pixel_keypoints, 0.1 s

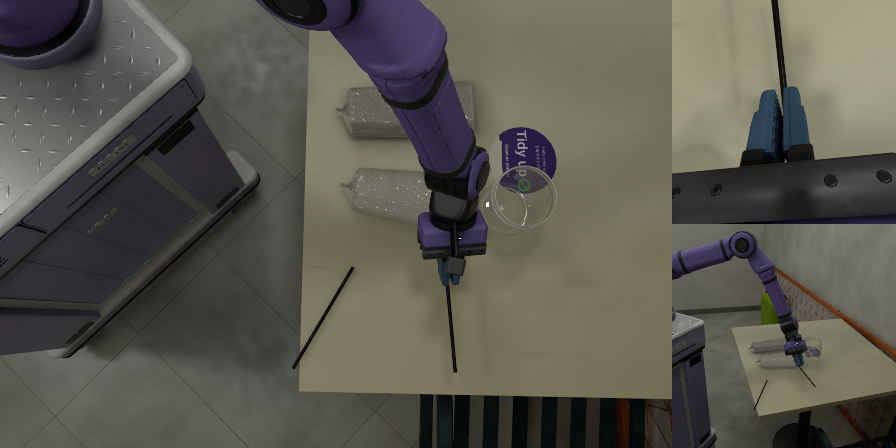R 178 76 971, 5 81 58, -100 8 -3, 5. Camera 1050, 1 -15 -99

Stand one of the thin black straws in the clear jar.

R616476492617569493605571493
